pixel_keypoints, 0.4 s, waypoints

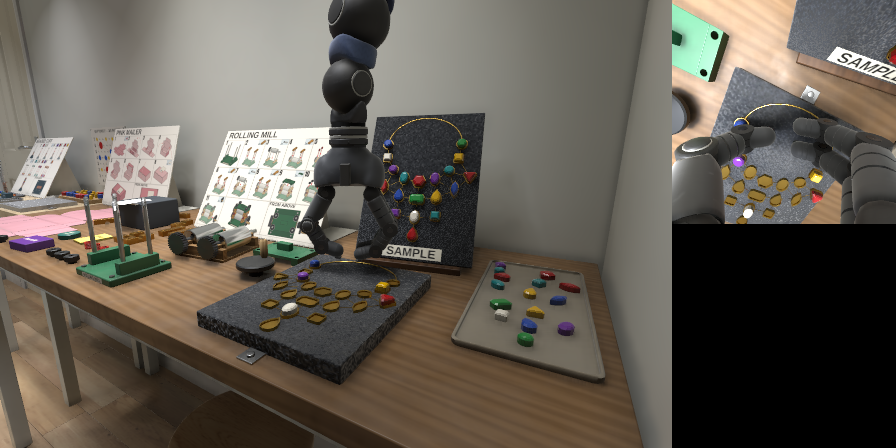R 23 52 581, 2 97 22, 99 2 -16, 18, tips 0 -22 160, 15 19 160, -15 19 160. Base. Camera 228, -1 -97 -23

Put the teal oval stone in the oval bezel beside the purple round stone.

R616440437600553439621553449t500501498i500500500m500500500 B500500500
